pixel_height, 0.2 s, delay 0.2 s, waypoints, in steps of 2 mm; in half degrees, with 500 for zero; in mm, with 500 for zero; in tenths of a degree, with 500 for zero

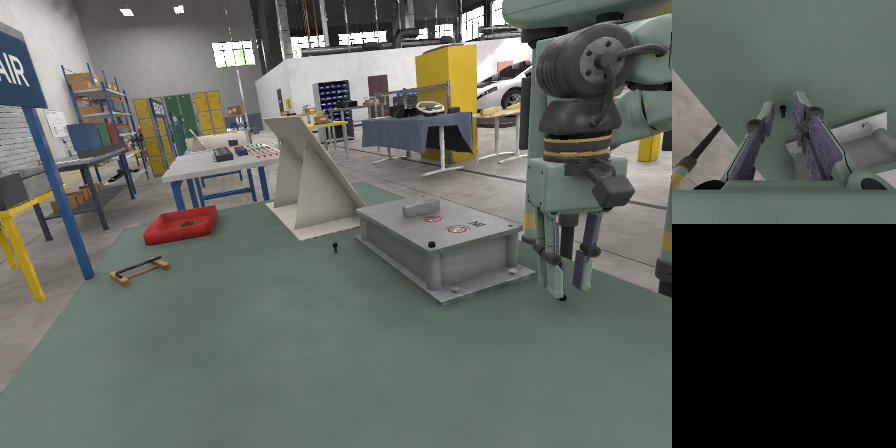R 260 238 423, 0 100 0, -100 0 8, 24. Base. Camera 1139, -4 30 95, 99 12 0

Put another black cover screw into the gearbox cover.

R565279447500501500494 B500500500
